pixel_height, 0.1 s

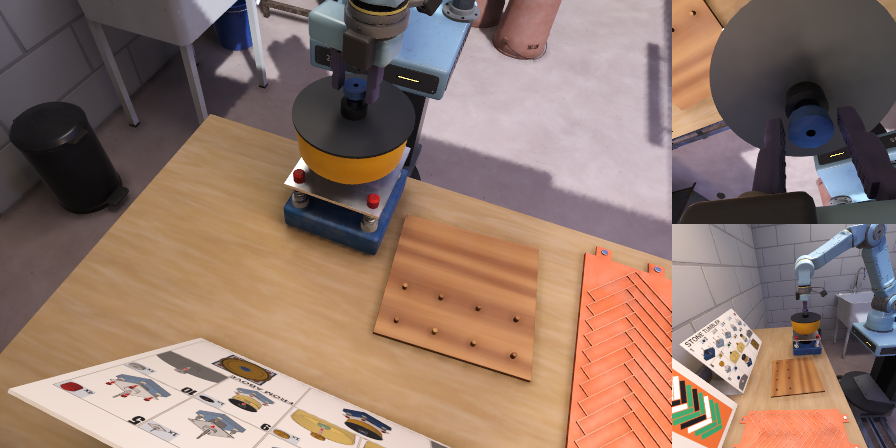R 50 354 456, 0 100 0, -83 0 55, 39. Base. Camera 605, 2 82 58, 100 -3 0

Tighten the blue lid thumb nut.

R369089251500478500500
